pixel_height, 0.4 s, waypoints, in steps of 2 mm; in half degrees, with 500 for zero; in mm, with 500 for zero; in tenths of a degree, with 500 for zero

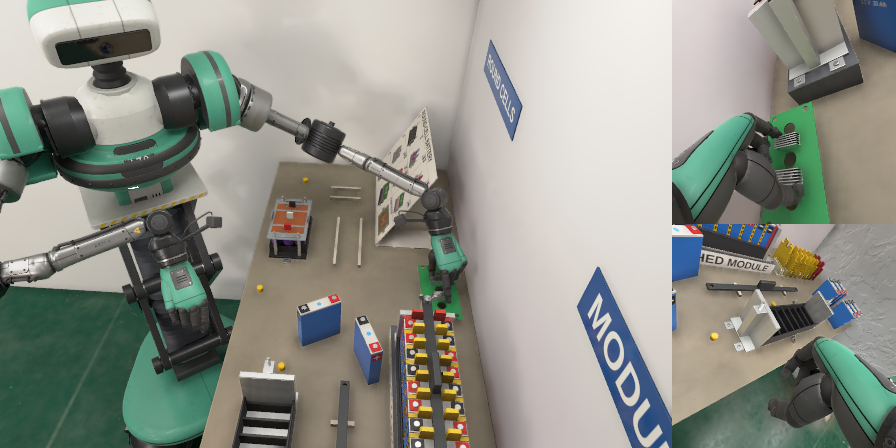R -274 819 645, -2 100 1, 50 1 -87, 18, tips 15 24 125, 15 69 126, 7 43 74, -10 40 66, -21 39 60. L 275 928 849, 1 100 0, -33 0 94, 44, tips 16 -12 124, 15 -99 126, 7 -44 66, -10 -40 59, -21 -40 54. Base. Camera 1785, 1 65 76, 100 -1 0

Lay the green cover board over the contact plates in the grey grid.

R198318483t500500500i500500500m500500500r500500500l500500500 L444255478500501501485t500487498i500512502m500500497r500499499l500499498 B500500500
